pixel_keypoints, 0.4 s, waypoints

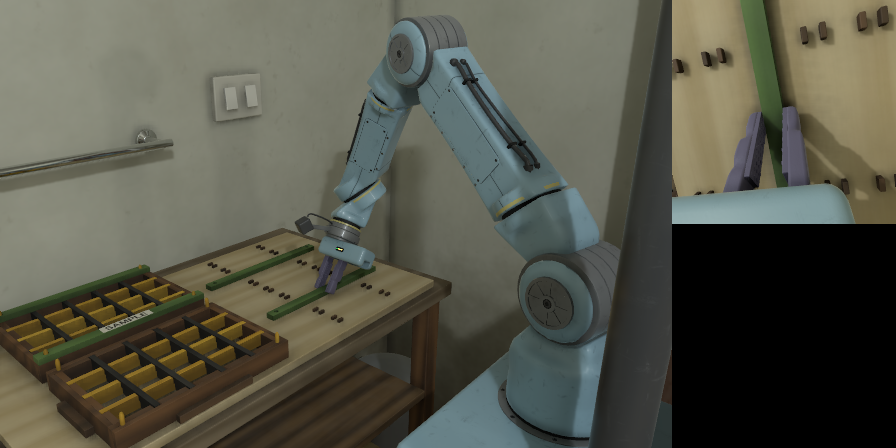R -25 113 1099, -37 92 -12, -74 -21 63, 17. Base. Camera 500, -1 -94 -33

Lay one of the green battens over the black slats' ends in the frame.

R507463479488554483480550474 B500500500
